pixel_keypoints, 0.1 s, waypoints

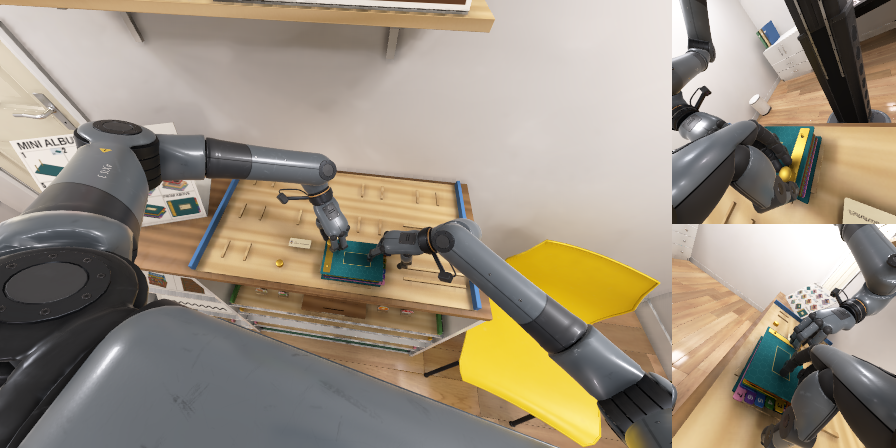R 140 102 711, -15 51 85, -94 -34 4, 47, tips 17 3 123, 27 89 125, 6 44 75, -13 40 67. L -16 51 729, -1 56 83, -62 -66 43, 23, tips 17 -27 123, 25 -66 124, 6 -66 124, -13 -41 61. Base. Head 19 56. Camera 705, 0 -56 -83

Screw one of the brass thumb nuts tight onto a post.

R563525506559559505539548506t500501498i500497500m500500500r500500500 L493488499486520496501530503t500500500i500500500m500499500r500500504 B500500500 E501500
